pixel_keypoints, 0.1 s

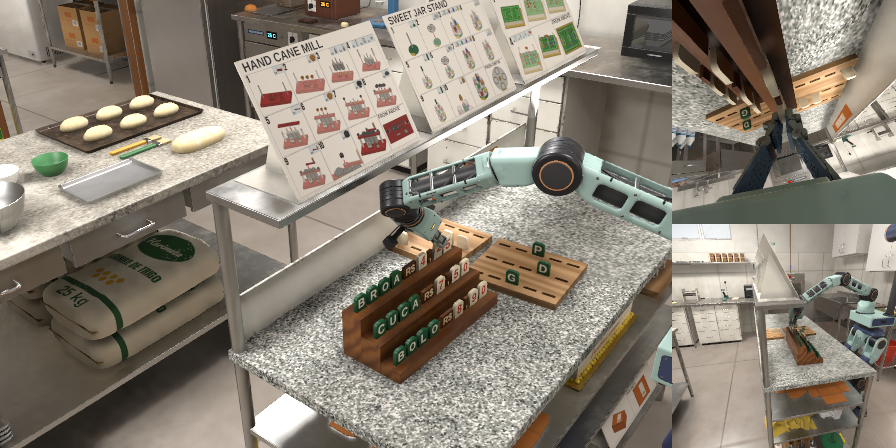R 255 40 1742, 46 34 82, -73 -39 56, 8. Base. Camera 1046, -4 -88 -48

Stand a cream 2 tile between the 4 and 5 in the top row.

R584501501604528503597523500
